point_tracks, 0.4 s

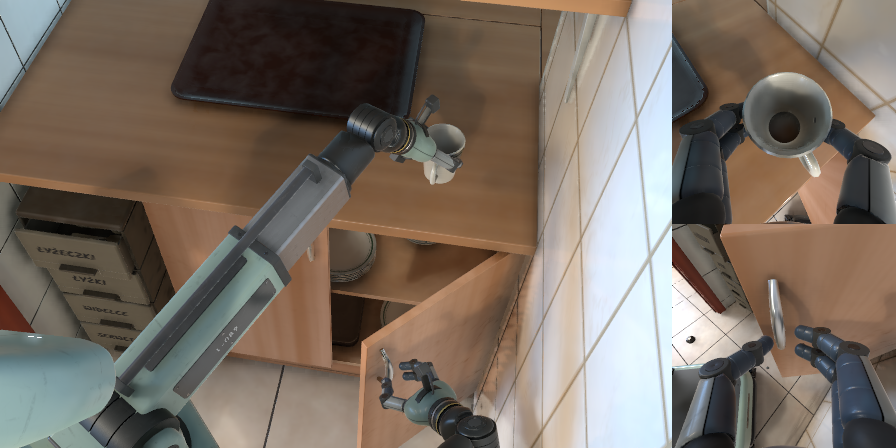R 112 278 1296, -42 -20 89, 85 -43 30, 23, tips 0 -20 145, 12 20 146, -12 20 146. L 188 -136 1306, 55 5 84, 64 62 -46, 61, tips 0 42 145, 12 -37 146, -12 -35 147. Camera 1945, -1 -59 -81
0: (432.6, 405.3, 1.190)
1: (387.0, 383.0, 1.290)
2: (406.7, 371.3, 1.303)
3: (0.000, -0.020, 0.145)
4: (0.012, 0.020, 0.146)
5: (-0.012, 0.020, 0.146)
10: (408.0, 138.7, 1.206)
11: (454.4, 161.2, 1.288)
12: (423.0, 135.9, 1.325)
13: (0.000, 0.042, 0.145)
14: (0.012, -0.037, 0.146)
15: (-0.012, -0.035, 0.147)

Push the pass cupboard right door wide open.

0: (447.1, 361.0, 1.116)
1: (408.7, 348.7, 1.227)
2: (422.4, 342.1, 1.234)
3: (0.000, -0.009, 0.141)
4: (0.012, 0.012, 0.144)
5: (-0.012, 0.011, 0.144)
10: (407.9, 138.5, 1.206)
11: (451.4, 158.6, 1.291)
12: (425.7, 138.0, 1.321)
13: (0.000, 0.019, 0.141)
14: (0.012, -0.019, 0.143)
15: (-0.012, -0.016, 0.143)
